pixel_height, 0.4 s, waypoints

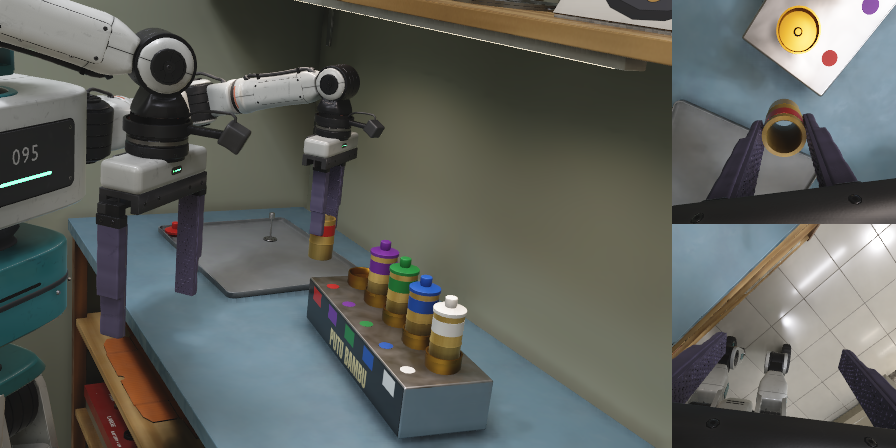R -164 376 879, 0 100 0, -38 0 -92, 128. L 22 470 1521, -1 100 0, -44 0 -90, 44. Base. Camera 637, 3 29 96, 100 -9 0

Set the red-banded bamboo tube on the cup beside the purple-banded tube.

R151302260500500500500 L360223192500500499490 B500500500
